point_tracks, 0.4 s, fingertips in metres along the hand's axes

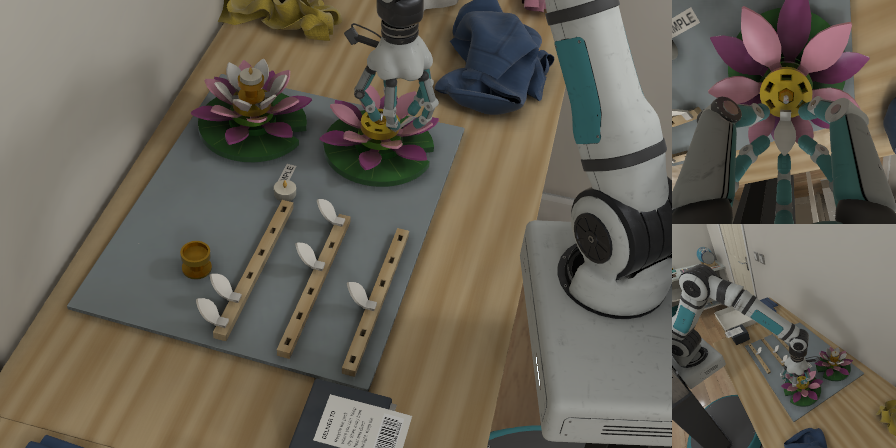R 108 -188 1792, 4 76 64, 100 -1 -5, 53, tips 0 -41 147, 39 -13 146, 16 21 147, -21 30 147, -25 -8 147. Base. Camera 1246, 3 -71 -71
0: (398.9, 50.5, 1.715)
1: (377.2, 112.3, 1.794)
2: (420.4, 111.7, 1.790)
3 thumb: (0.000, -0.041, 0.147)
4 index: (0.039, -0.013, 0.146)
5 middle: (0.016, 0.021, 0.147)
6 ring: (-0.021, 0.030, 0.147)
7 little: (-0.025, -0.008, 0.147)
base: (0.000, 0.000, 0.000)

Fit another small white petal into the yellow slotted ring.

0: (396.4, 53.3, 1.661)
1: (375.7, 122.3, 1.727)
2: (415.0, 110.5, 1.750)
3 thumb: (0.000, -0.040, 0.147)
7 little: (-0.026, -0.008, 0.147)
